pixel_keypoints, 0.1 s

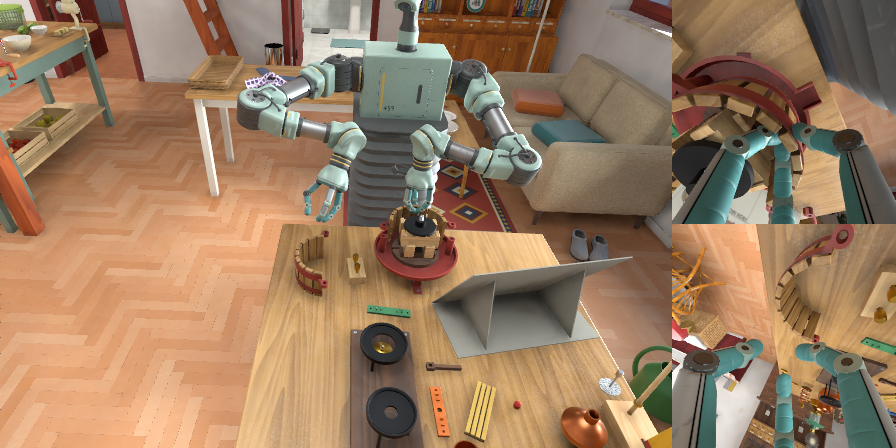R -50 -25 1217, -38 92 9, 87 39 -31, 40, tips 0 -34 146, 20 11 147, -23 14 146. L 260 -50 1372, -3 83 56, 2 -56 83, 5, tips 0 17 145, 5 -5 145, -5 -5 145. Base. Camera 940, 3 -79 -61

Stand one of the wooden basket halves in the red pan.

R497428500472479501492493499t500499500i499500500m500500500 L584435495577479500579489489t500476486i473517475m527517476 B500500500
